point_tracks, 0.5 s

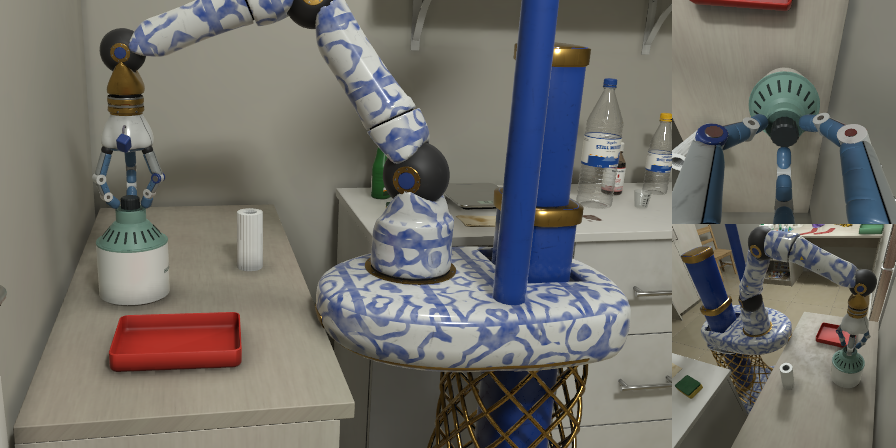R -360 -46 1309, -3 95 30, -95 -12 29, 42, tips 0 -30 147, 25 14 146, -25 14 146. Camera 1310, 3 -96 -29
0: (126.2, 128.9, 1.273)
1: (145.0, 198.9, 1.299)
2: (114.3, 194.9, 1.318)
3: (0.000, -0.030, 0.147)
4: (0.025, 0.014, 0.146)
5: (-0.025, 0.014, 0.146)

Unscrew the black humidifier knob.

0: (126.2, 128.9, 1.273)
1: (127.7, 201.7, 1.279)
2: (131.2, 192.4, 1.337)
